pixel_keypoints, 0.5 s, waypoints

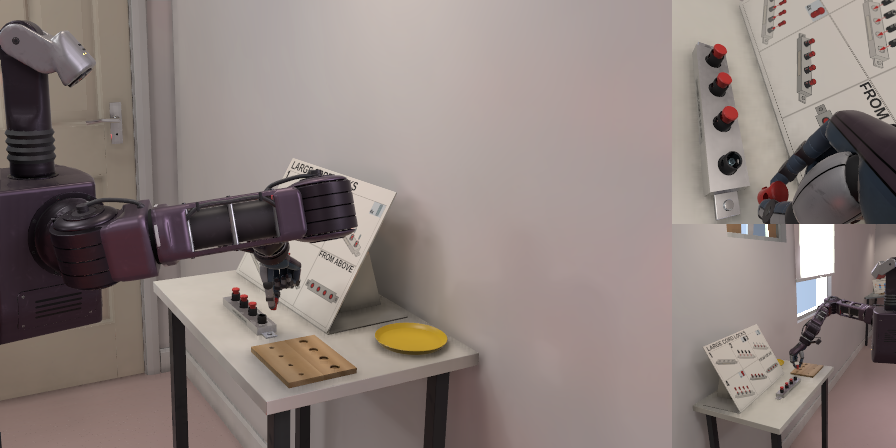R -115 143 1452, -2 97 25, 27 -23 94, 4, tips 13 26 104, 13 48 105, 6 37 58, -9 34 52, -18 33 47. Base. Camera 583, 2 -97 -25

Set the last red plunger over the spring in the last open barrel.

R425526524424617526427613522t501504499i501495498m500500500r500500500l500500500 B500500500
